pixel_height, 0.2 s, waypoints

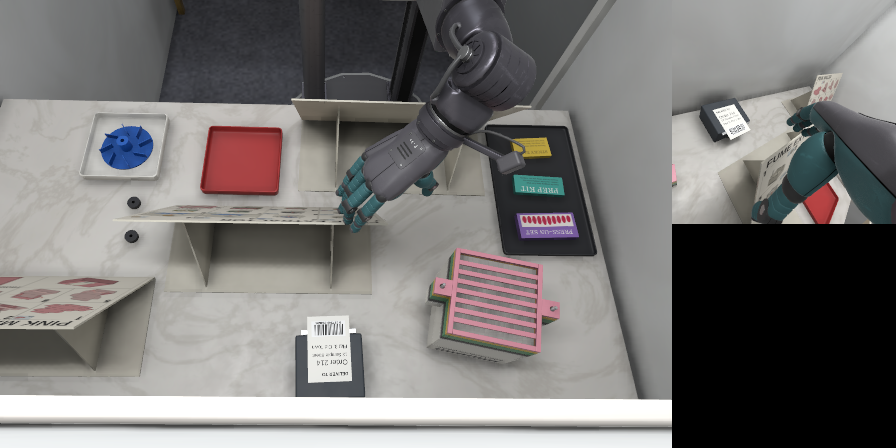R 93 585 280, 2 100 -3, -89 0 -45, 93, tips 15 -15 119, 21 108 116, 4 110 120, -13 110 117, -28 106 95. Base. Camera 902, 2 92 40, 100 -3 0

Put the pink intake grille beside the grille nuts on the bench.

R423222320499484499500t500500500i500500500m500500500l500500500 B500500500
